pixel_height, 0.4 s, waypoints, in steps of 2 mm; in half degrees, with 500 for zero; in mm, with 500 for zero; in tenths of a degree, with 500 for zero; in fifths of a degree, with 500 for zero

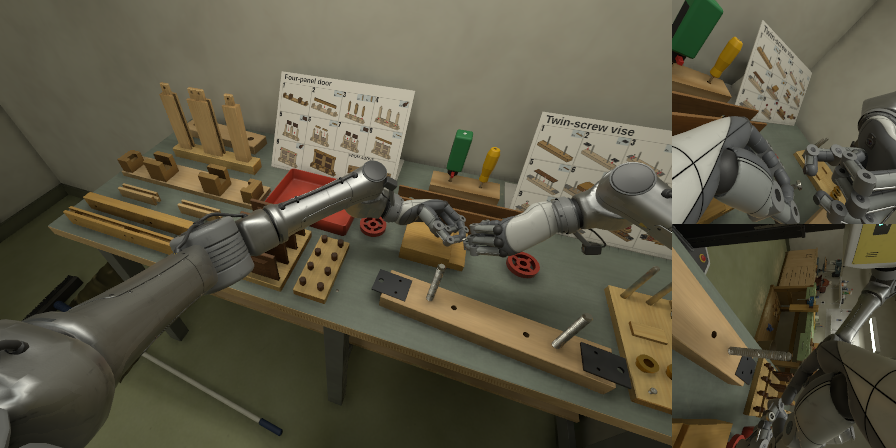R 276 500 443, -52 61 60, -78 -4 -63, 8, tips 17 33 122, 18 68 124, 6 47 80, -11 43 71. L 266 525 458, 61 23 -76, -76 -11 -64, 0, tips 19 -44 122, 19 -58 124, 7 -47 73, -11 -45 65. Base. Head 11 46. Camera 1470, 0 72 69, 100 0 0

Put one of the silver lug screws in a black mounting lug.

R465237477498498503499t500500500i500500500m500500501r500500500 L460239472500500500501t499496499i500503498m500499500r500500500 B500500500
